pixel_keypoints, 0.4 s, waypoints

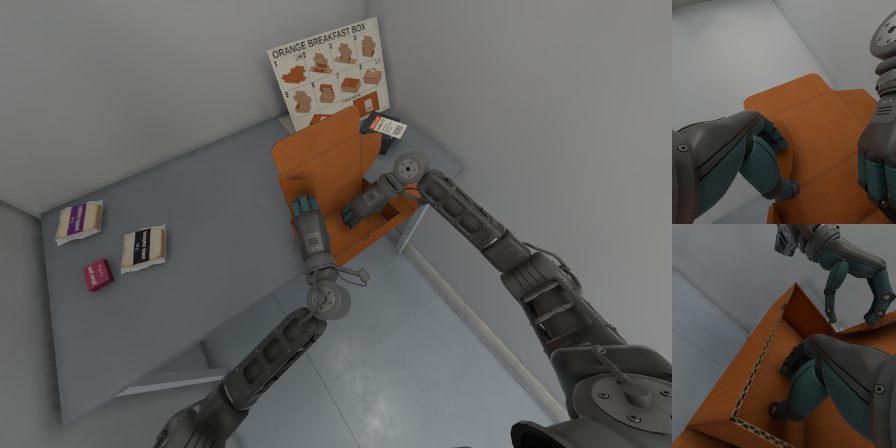R 71 -15 719, -14 31 94, -85 44 -27, 44, tips 15 17 124, 21 77 125, 4 76 126, -13 77 122. L -57 -28 591, -17 -42 89, 24 86 45, 51, tips 15 -14 124, 21 -80 125, 4 -80 125, -12 -81 122. Base. Camera 1436, 0 -50 -87

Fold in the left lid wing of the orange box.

R532473515532487514513503513t500500500i500503502m500500500r500500500 L468540444477523456469487472t500500500i500500501m500501500r500501499 B500500500
